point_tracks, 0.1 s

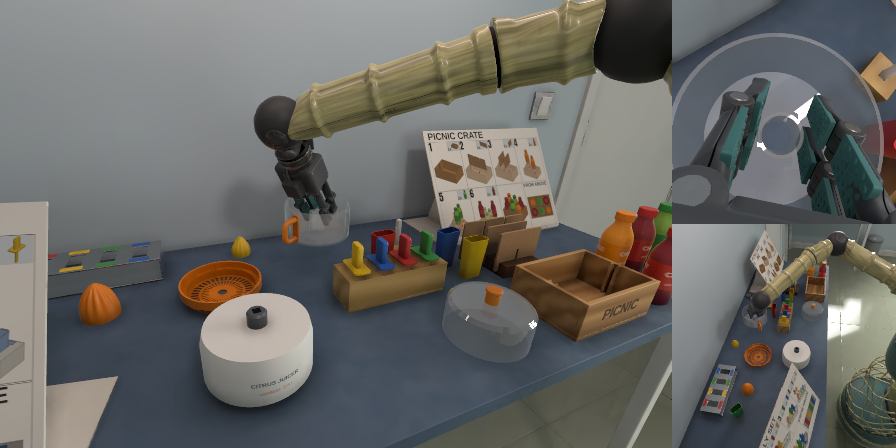R -37 -31 758, 24 58 78, 88 20 -42, 35. Base. Camera 382, 3 -92 -38
0: (300.6, 169.5, 0.665)
1: (307.2, 206.1, 0.770)
2: (329.3, 210.9, 0.746)
base: (0.000, 0.000, 0.000)

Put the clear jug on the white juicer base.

0: (302.5, 161.0, 0.636)
1: (311.0, 201.6, 0.736)
2: (320.1, 202.8, 0.730)
